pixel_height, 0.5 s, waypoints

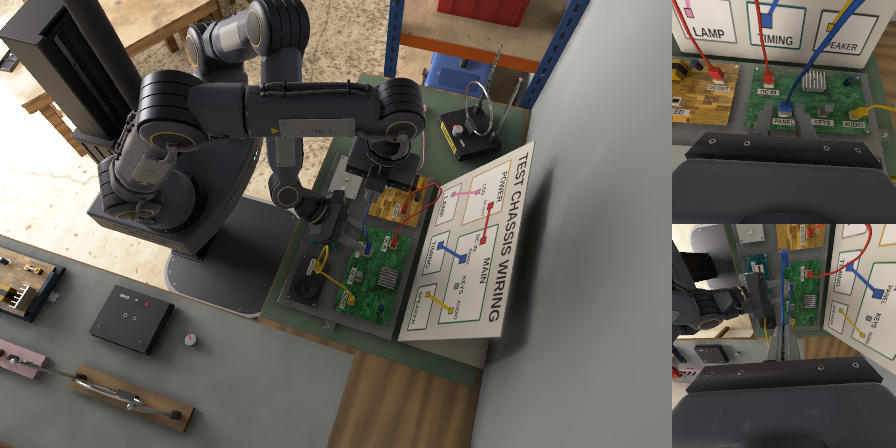R 48 721 416, -12 99 -3, 94 11 -32, 2. L 32 960 434, 71 66 -23, -32 1 -95, 29. Base. Camera 1029, -2 90 44, 100 3 0

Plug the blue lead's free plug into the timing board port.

R372194308506500515499 L355194173530500492520 B500500500
